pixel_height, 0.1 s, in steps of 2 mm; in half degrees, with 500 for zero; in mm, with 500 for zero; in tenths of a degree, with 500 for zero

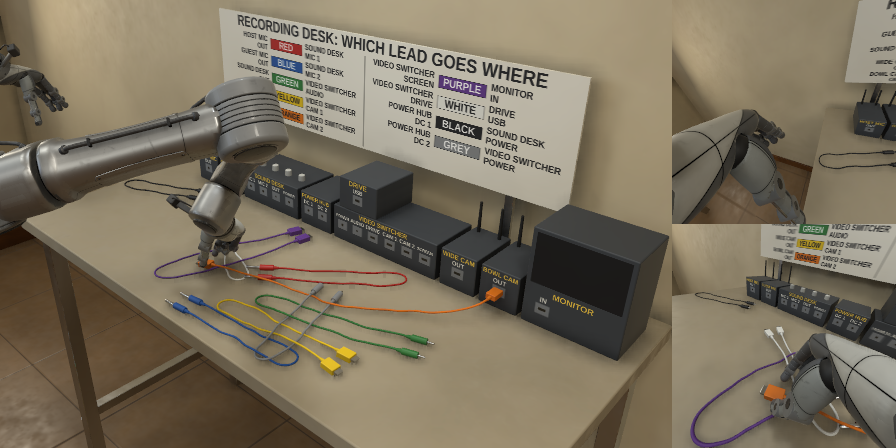R -270 721 1263, -38 91 18, 42 0 91, 17, tips 15 28 134, 16 74 136, 7 47 80, -11 43 72. L -708 516 1625, 42 91 -2, -6 0 -100, 104, tips 9 10 133, 25 -112 135, 6 -113 135, -11 -113 131. Base. Camera 1609, 0 45 89, 100 0 0

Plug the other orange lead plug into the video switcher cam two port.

R207259439501501500499t500500500i500500500m500500500r500500500 L050110547500500500500 B500500500
